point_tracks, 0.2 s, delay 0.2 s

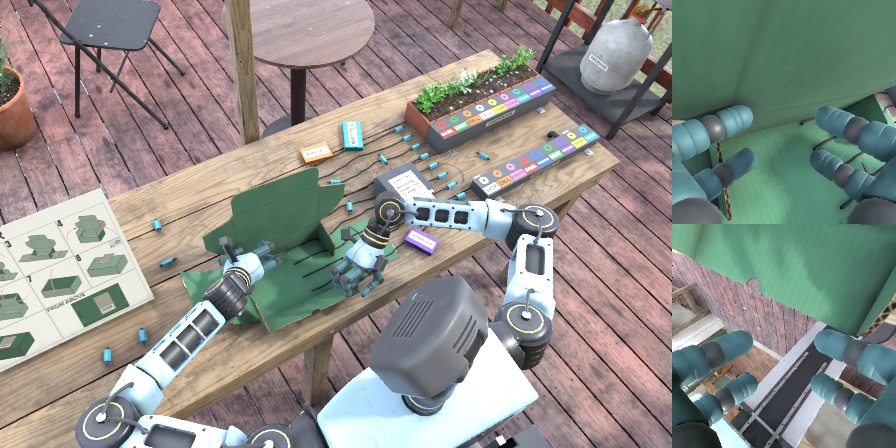R 28 160 1202, -40 88 26, 65 7 76, 39, tips 19 -28 112, 19 28 112, -19 28 112, -19 -28 112. L -191 66 1245, 13 -38 92, 93 -28 -25, 40, tips 19 28 112, 19 -28 112, -19 -28 112, -19 28 112. Base. Camera 1171, 7 -57 -82
0: (369.0, 247.3, 1.171)
1: (338.9, 293.3, 1.179)
2: (355.2, 292.6, 1.224)
3: (0.019, -0.028, 0.112)
4: (0.019, 0.028, 0.112)
5: (-0.019, 0.028, 0.112)
6: (-0.019, -0.028, 0.112)
10: (239.1, 274.3, 1.135)
11: (265.5, 247.3, 1.238)
12: (243.1, 254.0, 1.252)
13: (0.019, 0.028, 0.112)
14: (0.019, -0.028, 0.112)
15: (-0.019, -0.028, 0.112)
16: (-0.019, 0.028, 0.112)
base: (0.000, 0.000, 0.000)

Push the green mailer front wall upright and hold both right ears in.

0: (356.2, 227.6, 1.195)
1: (326.5, 272.9, 1.201)
2: (344.7, 274.8, 1.242)
4: (0.019, 0.028, 0.113)
10: (238.0, 275.5, 1.143)
11: (264.6, 247.9, 1.245)
12: (242.4, 254.9, 1.260)
14: (0.019, -0.030, 0.113)
15: (-0.019, -0.037, 0.115)
16: (-0.019, 0.027, 0.113)
